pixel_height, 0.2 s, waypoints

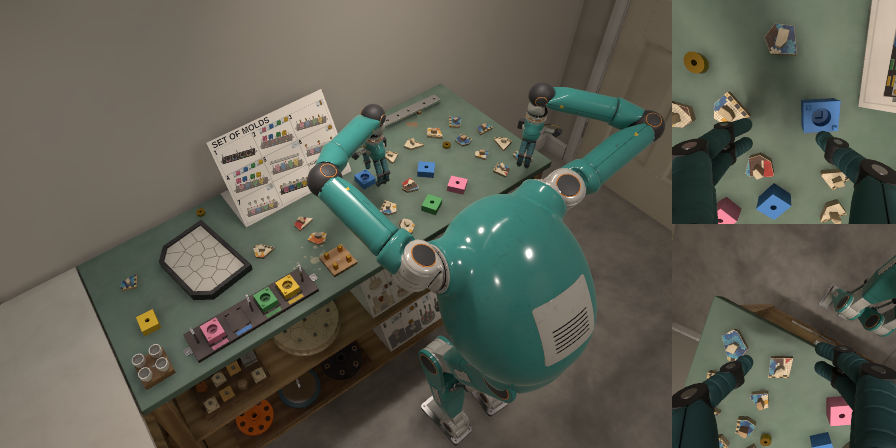R 523 1245 1303, 1 100 0, -42 0 -91, 67, tips 0 -43 145, 12 42 147, -12 42 147. L 34 1266 1275, 0 100 0, -46 0 89, 69, tips 0 44 145, 12 -43 147, -12 -43 147. Base. Camera 1354, -6 76 64, 100 7 0

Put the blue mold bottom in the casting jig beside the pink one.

R526154108500500500501t500500500i500500500m500500500 L366168073501492500501t500500500i500500500m500500500 B500500500
